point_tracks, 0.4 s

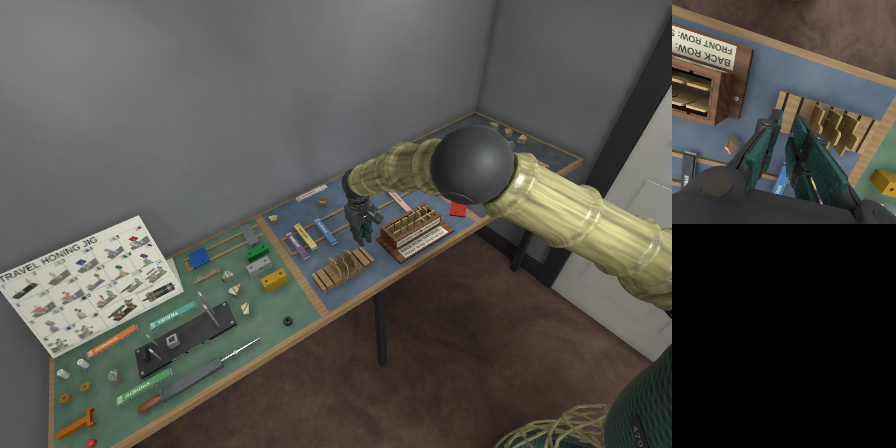R 86 43 1126, 12 70 71, -84 45 -30, 16. Base. Camera 954, -11 -70 -71
0: (358.5, 209.8, 1.042)
1: (365.4, 233.5, 1.132)
2: (356.5, 238.4, 1.121)
base: (0.000, 0.000, 0.000)

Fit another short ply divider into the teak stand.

0: (343.8, 218.1, 1.028)
1: (351.8, 241.6, 1.118)
2: (342.7, 246.6, 1.107)
